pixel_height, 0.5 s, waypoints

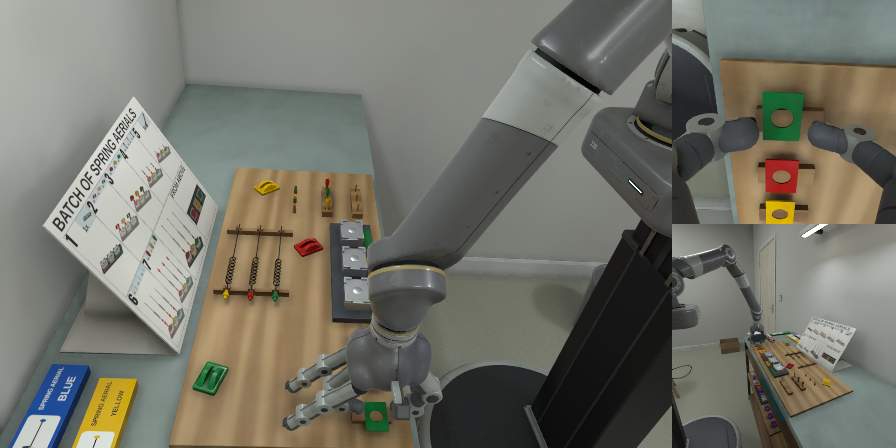R 114 672 437, 1 100 0, -100 1 -2, 37, tips 0 -31 158, 30 124 157, 0 29 160, -30 124 157. Base. Camera 708, 5 60 80, 100 -8 0

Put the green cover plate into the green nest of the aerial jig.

R374415021500500500494t500505500i500501500m500495500r500501500 B500500500
